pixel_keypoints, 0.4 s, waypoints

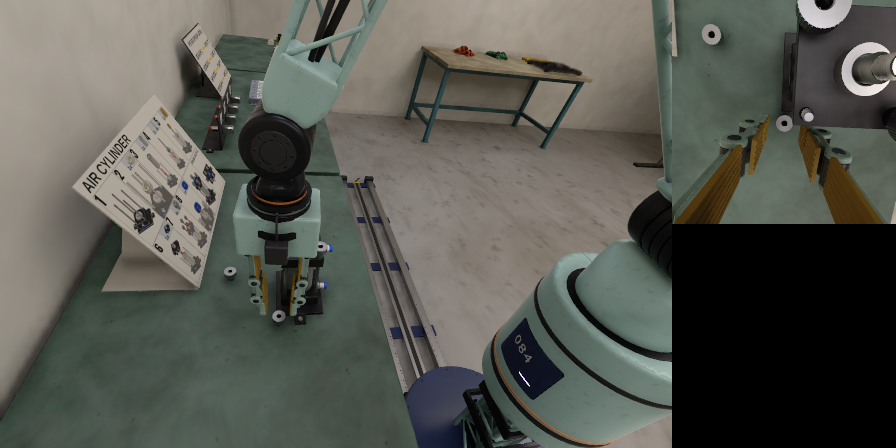R -110 148 608, -12 76 64, 99 6 12, 44. Camera 1433, 12 -76 -64

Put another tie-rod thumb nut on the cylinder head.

R444568539426627534459629534
